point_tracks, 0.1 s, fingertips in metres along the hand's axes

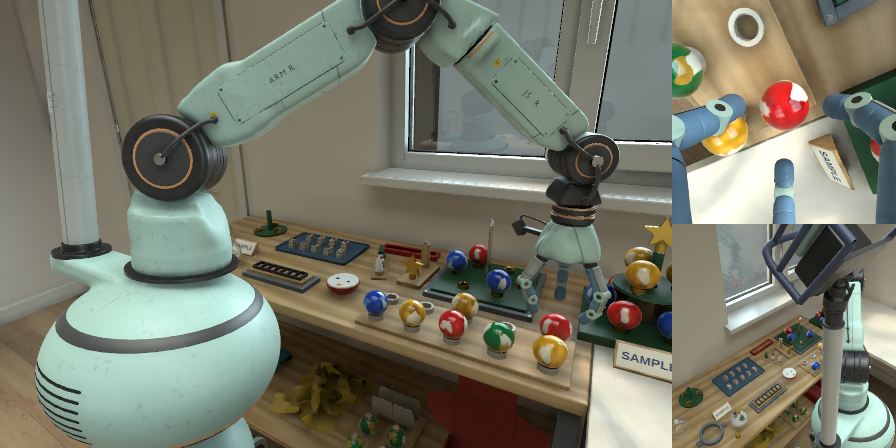R 379 137 671, 5 95 32, 100 -4 -2, 68, tips 0 -42 146, 36 21 146, -36 21 146. Base. Camera 450, -4 -95 -32
0: (567.9, 237.4, 0.633)
1: (531.9, 304.6, 0.672)
2: (584.2, 302.6, 0.670)
3 thumb: (0.000, -0.042, 0.146)
4 index: (0.036, 0.021, 0.146)
5 middle: (-0.036, 0.021, 0.146)
base: (0.000, 0.000, 0.000)

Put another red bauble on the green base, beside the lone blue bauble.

0: (568.1, 237.4, 0.634)
1: (531.8, 304.6, 0.672)
2: (584.4, 302.8, 0.670)
5 middle: (-0.037, 0.021, 0.146)
